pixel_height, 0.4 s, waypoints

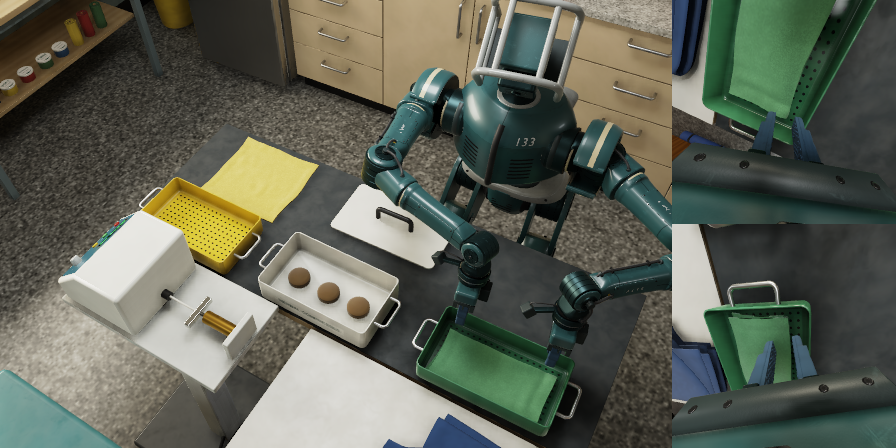R 216 1318 793, -11 98 -16, 36 19 91, 24. L 398 1322 686, -10 98 -16, 37 18 91, 24. Base. Camera 1420, -4 77 63, 100 6 0

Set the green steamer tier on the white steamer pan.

R448314099503451514497 L560365097503450514497
